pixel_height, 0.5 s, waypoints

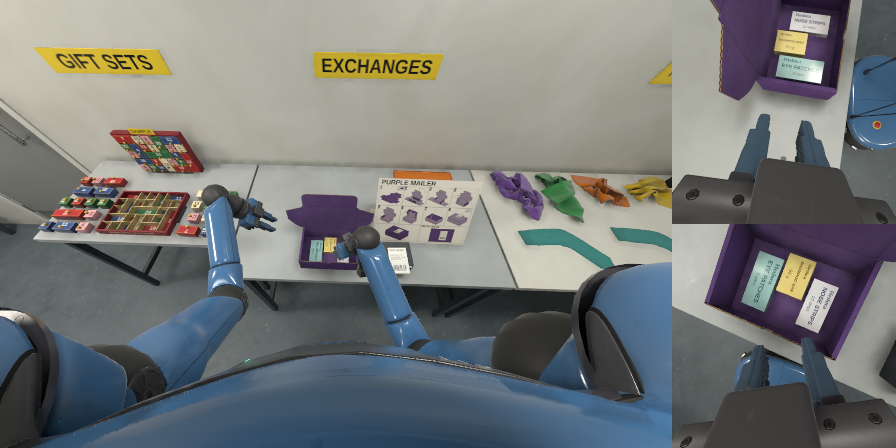R 21 744 367, -28 92 29, 86 10 50, 36. L -240 704 459, 53 84 11, -3 14 -99, 30. Base. Camera 927, 0 84 55, 100 0 0

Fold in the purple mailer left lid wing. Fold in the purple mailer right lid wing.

R362240183508465506497 L275217223 B500500500
